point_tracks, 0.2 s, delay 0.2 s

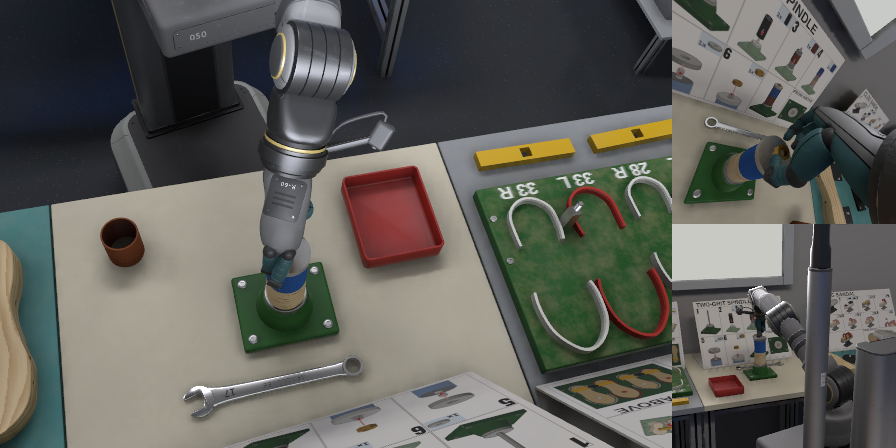R -53 36 726, -9 47 88, -27 84 -48, 15, tips 15 19 91, 14 58 91, 5 36 62. Camera 824, 9 -47 -88
0: (288.0, 200.3, 0.621)
1: (289.7, 242.7, 0.734)
2: (279.7, 271.5, 0.718)
3: (0.015, 0.019, 0.091)
4: (0.014, 0.058, 0.091)
5: (0.005, 0.036, 0.062)

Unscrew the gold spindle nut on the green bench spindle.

0: (270.8, 198.2, 0.620)
1: (274.9, 241.6, 0.733)
2: (264.9, 269.3, 0.717)
3: (0.014, 0.020, 0.091)
4: (0.014, 0.057, 0.091)
